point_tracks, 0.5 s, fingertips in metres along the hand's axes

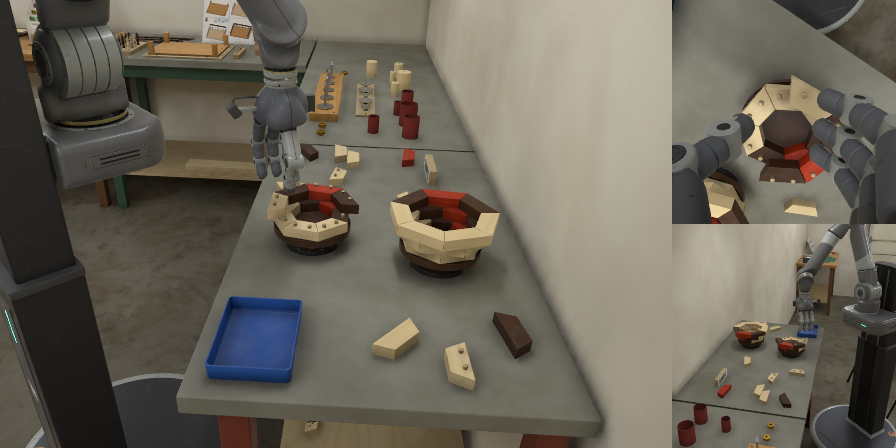R -104 -99 1050, -3 87 49, -40 -46 79, 55, tips 0 -41 176, 30 39 178, 0 38 179, -30 39 178. Base. Camera 610, 3 -87 -49
0: (280.4, 112.9, 0.991)
1: (288.3, 180.0, 1.020)
2: (275.8, 165.2, 1.080)
3 thumb: (0.000, -0.041, 0.176)
4 index: (0.030, 0.039, 0.178)
5 middle: (0.000, 0.038, 0.179)
6 ring: (-0.030, 0.039, 0.178)
base: (0.000, 0.000, 0.000)

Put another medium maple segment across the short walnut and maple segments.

0: (299.6, 105.6, 1.078)
1: (310.3, 166.8, 1.111)
2: (289.8, 155.2, 1.163)
5 middle: (0.000, 0.038, 0.178)
